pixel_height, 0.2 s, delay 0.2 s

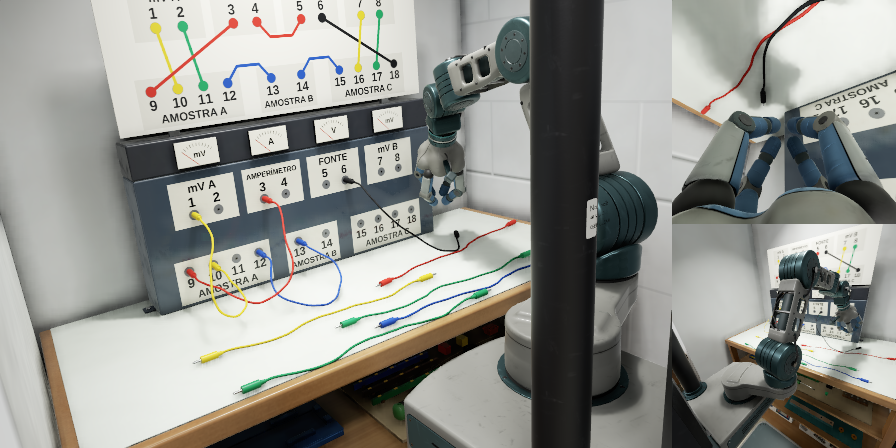R 208 322 1256, -1 88 48, -71 -34 61, 19, tips 0 -19 158, 19 0 158, 0 19 158, -19 0 157. Base. Camera 441, -3 28 96, 99 10 0

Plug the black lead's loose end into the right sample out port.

R453205079498512500499i500500500m500500500r500500500 B500500500
